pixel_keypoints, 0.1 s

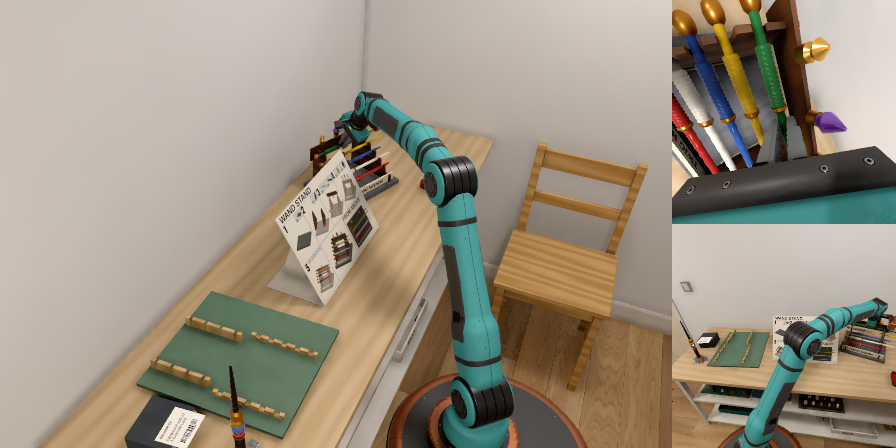R 28 -291 2204, -37 46 81, -59 -79 18, 9. Camera 2004, 2 -80 -60

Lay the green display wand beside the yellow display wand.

R520350500508382501505376500
